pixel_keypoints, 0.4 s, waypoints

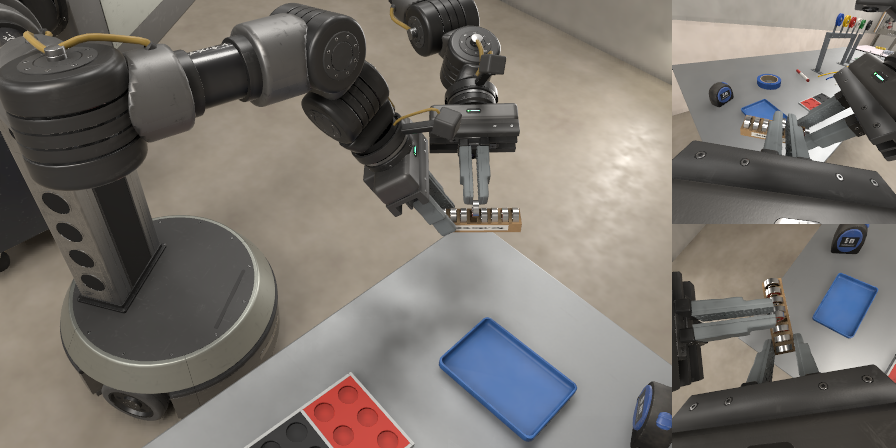R 136 -11 792, 60 60 53, -9 71 -70, 27. L 173 -39 778, -6 89 -45, -99 0 13, 6. Camera 1554, 0 -67 -74

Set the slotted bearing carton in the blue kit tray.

R552390500606467496607499503 L632336501628453501644454502
